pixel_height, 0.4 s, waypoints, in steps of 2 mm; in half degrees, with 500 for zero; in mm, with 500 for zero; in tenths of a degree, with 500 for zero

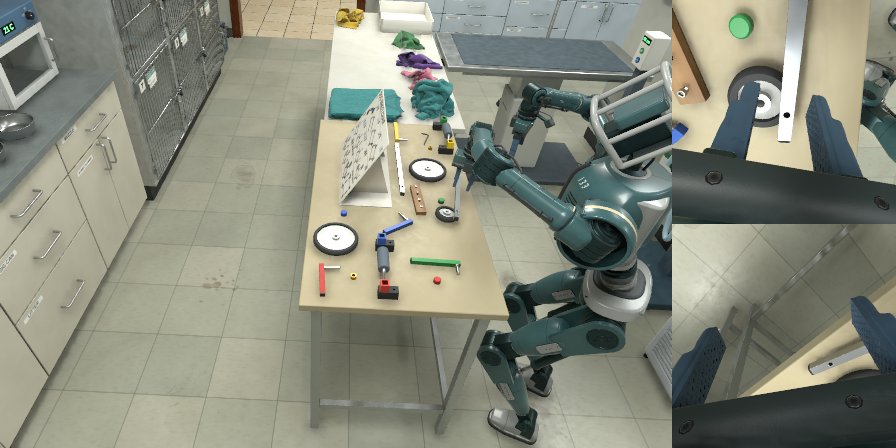R 696 887 1473, 0 100 -1, -55 0 -84, 95. L 476 952 1317, -9 100 -2, 92 8 -38, 36. Base. Camera 1882, 2 66 75, 100 -4 0

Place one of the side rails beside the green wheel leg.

R516146498 L465178471500483505501 B501500500
